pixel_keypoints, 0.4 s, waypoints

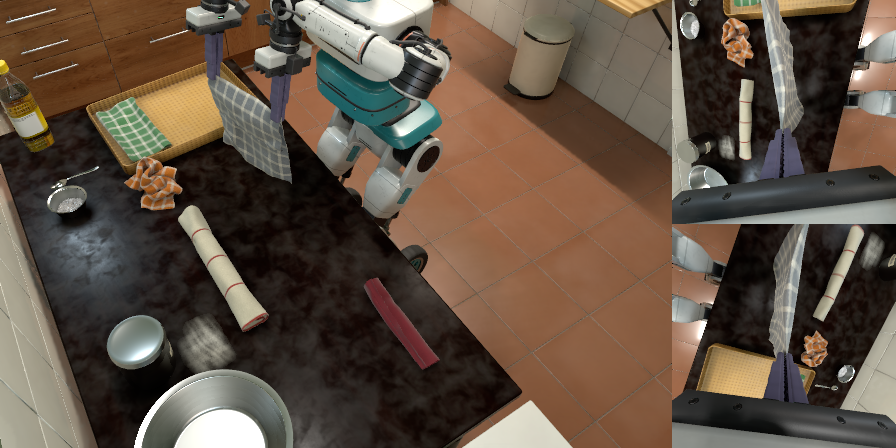R -307 -377 1411, -16 75 64, -66 40 -63, 2. L -136 -252 1307, -15 76 63, 66 -39 64, 2. Base. Camera 1897, 0 -64 -77

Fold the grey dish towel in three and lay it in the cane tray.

R374200495375269493371271497 L444257497442328495437331499 B500500500
